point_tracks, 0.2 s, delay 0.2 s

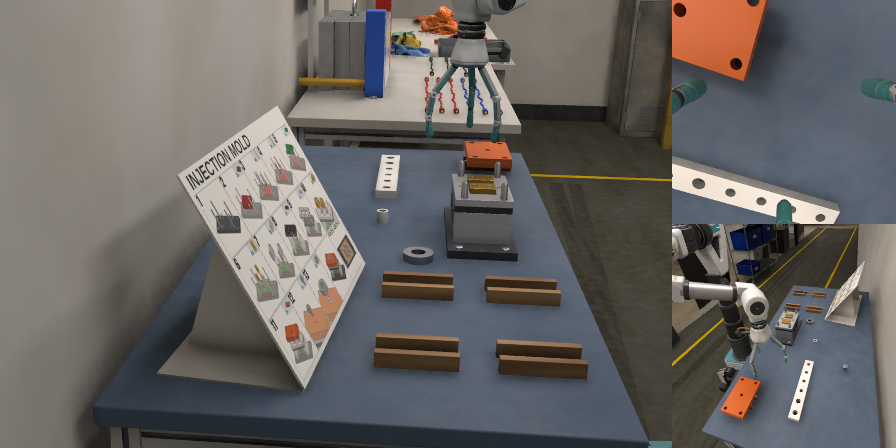R 284 -205 1852, -1 94 34, -29 32 -90, 145, tips 0 -79 200, 68 40 200, -68 40 200. Base. Camera 532, 1 -94 -33
0: (467.3, 75.5, 1.811)
1: (469.0, 122.1, 1.926)
2: (457.8, 138.5, 1.777)
3: (0.000, -0.079, 0.200)
4: (0.068, 0.040, 0.200)
5: (-0.068, 0.040, 0.200)
base: (0.000, 0.000, 0.000)

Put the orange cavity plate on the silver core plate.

0: (471.2, 78.1, 1.847)
1: (484.7, 125.1, 1.950)
2: (449.4, 138.4, 1.824)
3: (0.000, -0.079, 0.199)
4: (0.069, 0.040, 0.200)
5: (-0.069, 0.040, 0.200)
